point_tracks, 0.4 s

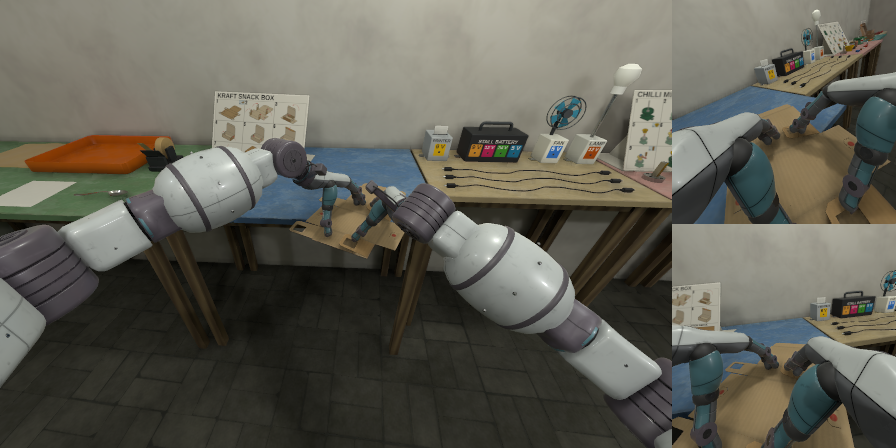R 86 -13 714, -49 42 77, 46 -62 63, 119, tips 22 -12 152, 30 127 155, 6 128 155. L 28 -22 751, 30 85 43, -56 53 -64, 119, tips 21 27 144, 30 -143 146, 6 -144 147. Base. Head -2 36. Camera 1238, 0 -81 -59
0: (396.3, 196.5, 0.622)
1: (356.2, 234.9, 0.670)
2: (376.1, 203.6, 0.758)
3: (0.022, -0.012, 0.152)
4: (0.030, 0.127, 0.155)
5: (0.006, 0.128, 0.155)
10: (332.1, 176.6, 0.699)
11: (331.1, 228.6, 0.706)
12: (357.1, 203.8, 0.795)
13: (0.021, 0.027, 0.144)
14: (0.030, -0.143, 0.146)
15: (0.006, -0.144, 0.147)
base: (0.000, 0.000, 0.000)
head: (-0.042, 0.628)

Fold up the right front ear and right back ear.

0: (399.1, 188.0, 0.604)
1: (360.2, 229.7, 0.656)
2: (380.0, 197.4, 0.741)
3: (0.022, -0.012, 0.153)
4: (0.030, 0.128, 0.155)
5: (0.006, 0.129, 0.155)
10: (332.1, 177.9, 0.704)
11: (330.5, 229.6, 0.708)
12: (356.7, 205.9, 0.799)
13: (0.022, 0.027, 0.144)
14: (0.030, -0.144, 0.145)
15: (0.004, -0.143, 0.148)
